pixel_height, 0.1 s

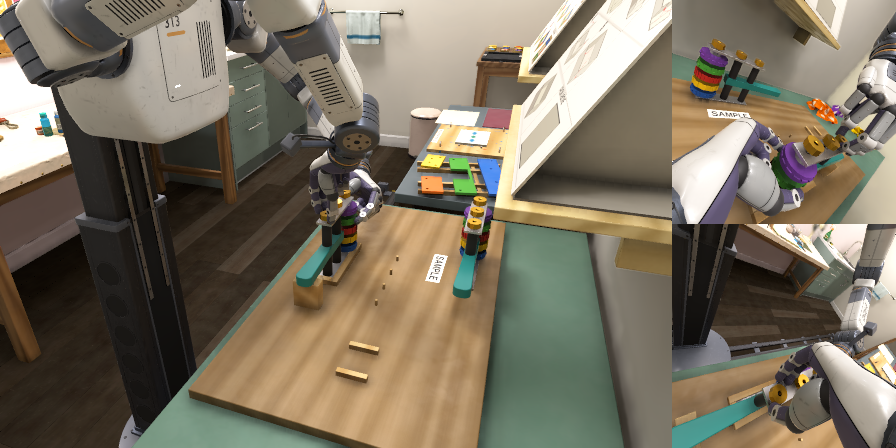R -22 405 824, 0 100 1, -37 -1 93, 30, tips 15 25 125, 23 68 126, 7 72 127, -10 40 66, -21 39 60. L 19 464 923, -54 35 -77, -82 0 57, 32, tips 15 -14 125, 16 -77 126, 6 -45 63, -10 -43 56, -22 -42 51. Base. Camera 567, 0 46 89, 100 1 0

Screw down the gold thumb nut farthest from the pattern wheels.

R326211161500443500499t500500500i500500500m500498499r500500500l500500500 L346215102500500500485t499484498i501515498m500500500r500500500l501500501 B500500500
